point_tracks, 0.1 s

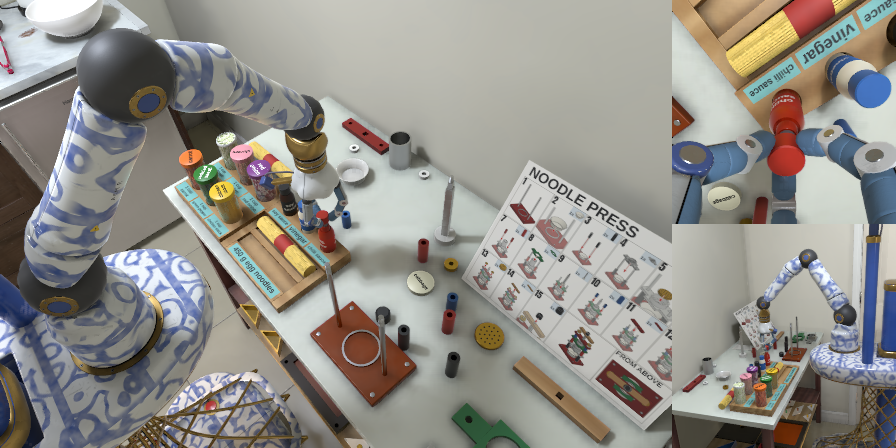R -28 -16 979, 11 64 76, 43 -72 55, 18, tips 0 -15 146, 15 9 146, -15 9 146. Base. Camera 878, -10 -63 -77
0: (312.7, 173.4, 0.887)
1: (317.1, 222.0, 0.968)
2: (325.3, 208.8, 0.989)
3: (0.000, -0.015, 0.146)
4: (0.015, 0.009, 0.146)
5: (-0.015, 0.009, 0.146)
base: (0.000, 0.000, 0.000)

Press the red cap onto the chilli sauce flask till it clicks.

0: (314.2, 178.7, 0.898)
1: (320.1, 223.6, 0.983)
2: (325.0, 215.6, 0.996)
3: (0.000, 0.008, 0.131)
4: (-0.014, -0.008, 0.124)
5: (0.014, -0.008, 0.124)
